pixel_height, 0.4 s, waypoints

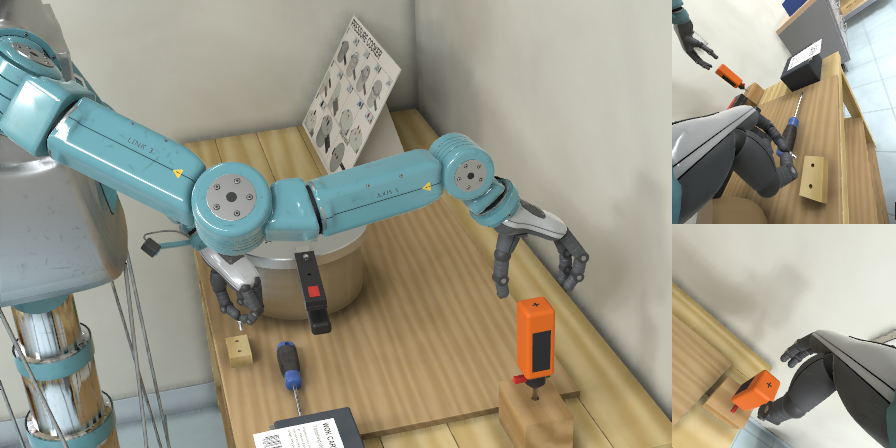R 211 734 1194, 0 100 0, 98 0 21, 72, tips 15 3 124, 21 90 126, 4 90 125. L -216 909 1414, 4 100 -4, -79 5 61, 0, tips 17 -36 106, 19 -54 108, 7 -44 65. Base. Camera 994, -3 46 88, 100 7 0

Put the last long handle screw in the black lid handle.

R534282260500500500501t500501500i500500500m500500500 L282255198500500500501t500497499i500503498m500500500
